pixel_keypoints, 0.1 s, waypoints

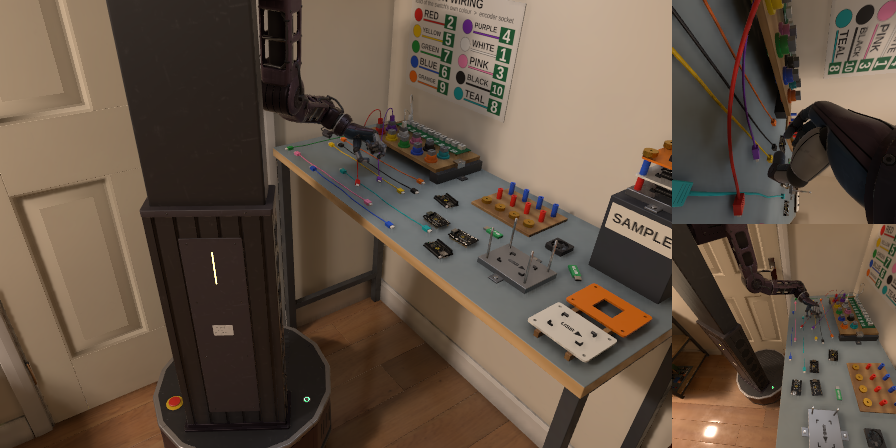R 105 -173 1402, 31 94 -11, 95 -30 12, 11, tips 15 23 90, 14 57 92, 6 37 62, -9 34 55, -18 33 50. Base. Camera 1446, 1 -85 -53

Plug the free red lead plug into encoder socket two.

R515360496521420480531418483t499500500i500500500m500499499r500500500l500500499 B500500500
